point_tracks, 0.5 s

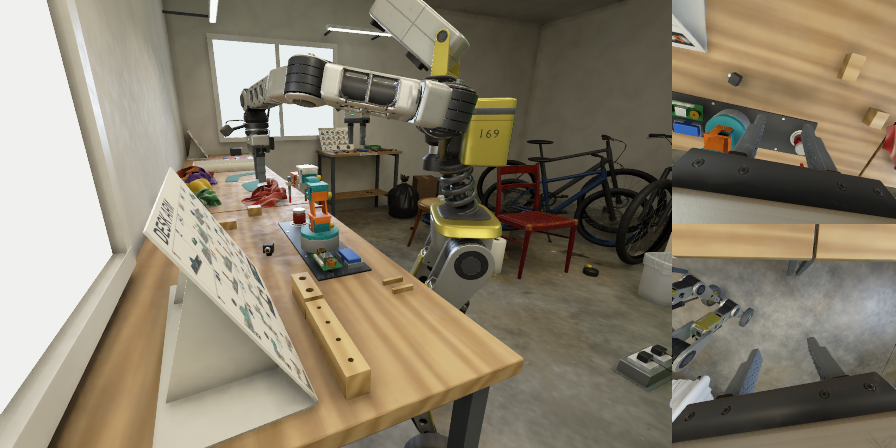R 86 -347 1295, 0 95 32, -59 -26 77, 64. L -223 -139 910, 1 95 32, -38 -29 88, 50. Base. Camera 352, -1 -95 -32
0: (355.9, 110.1, 1.257)
1: (361.9, 141.0, 1.263)
2: (349.2, 140.0, 1.327)
10: (255.9, 133.5, 0.872)
11: (257.7, 174.0, 0.941)
12: (261.5, 177.7, 0.879)
base: (0.000, 0.000, 0.000)

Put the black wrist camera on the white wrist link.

10: (257.6, 166.5, 0.805)
11: (249.9, 209.8, 0.852)
12: (272.9, 211.6, 0.834)
